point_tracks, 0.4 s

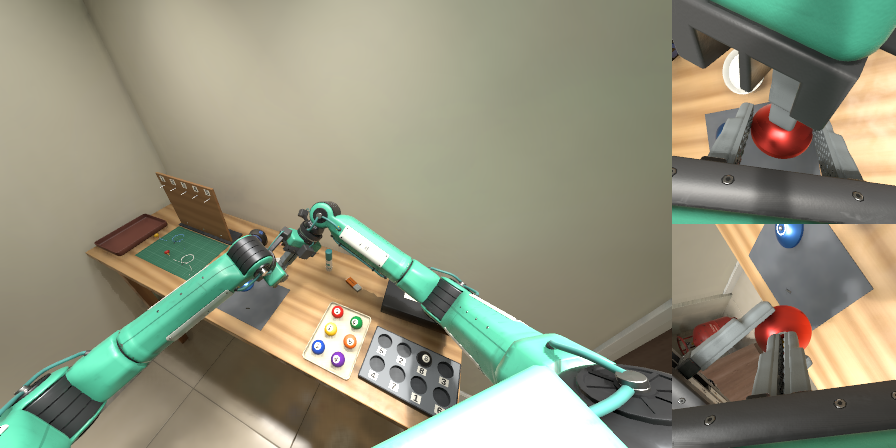R -161 123 714, -64 72 29, 62 26 74, 3. L -174 137 715, 4 32 95, 67 70 -27, 54. Camera 1506, 0 -77 -63
0: (305.1, 236.2, 0.680)
1: (277.6, 264.2, 0.706)
2: (283.7, 265.2, 0.723)
10: (263.0, 262.5, 0.602)
11: (283.7, 278.8, 0.706)
12: (268.6, 260.1, 0.725)

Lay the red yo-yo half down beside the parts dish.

0: (305.1, 236.3, 0.680)
1: (278.2, 262.4, 0.715)
2: (283.1, 267.1, 0.714)
10: (262.9, 262.6, 0.602)
11: (282.7, 277.6, 0.707)
12: (269.5, 261.4, 0.724)
